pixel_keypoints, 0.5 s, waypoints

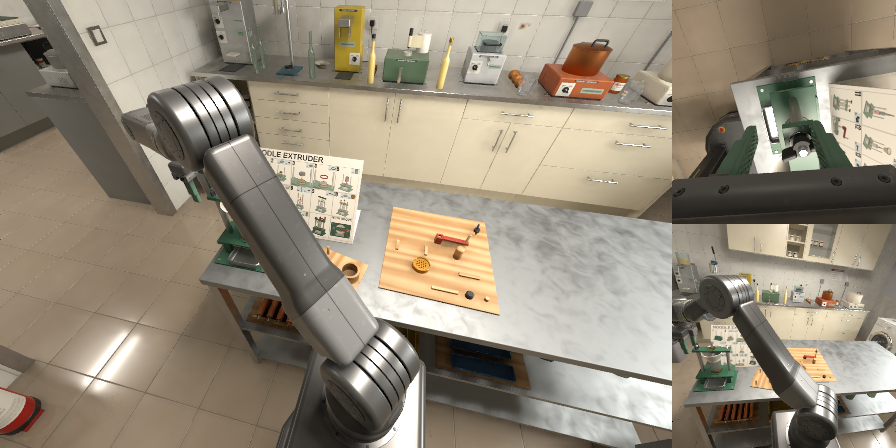R -387 -97 802, 0 71 71, 31 -67 67, 58. Base. Head 13 45. Camera 762, 0 -71 -71

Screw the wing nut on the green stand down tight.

R368401485376468481387441492 B500500500
